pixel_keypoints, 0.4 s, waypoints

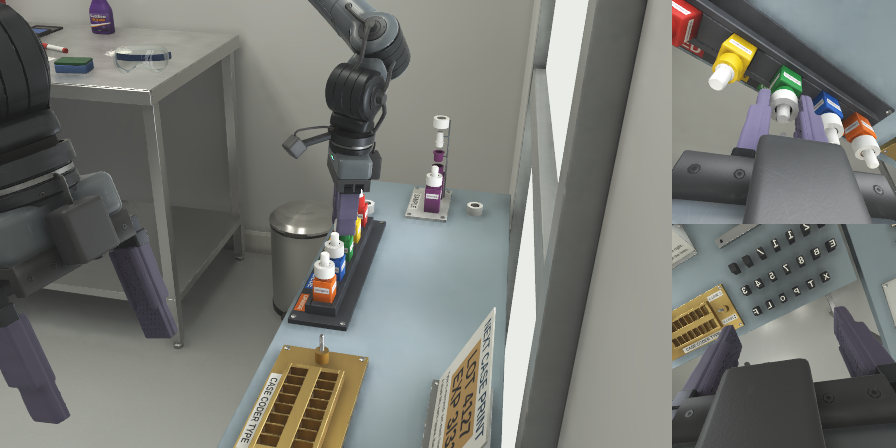R -162 95 497, 29 91 28, -49 39 -78, 94. L 12 -4 1097, -8 88 47, 16 48 -86, 27. Base. Camera 586, 1 -89 -46

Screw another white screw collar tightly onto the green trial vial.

R201465501 L507392504506508507506492498 B500500500
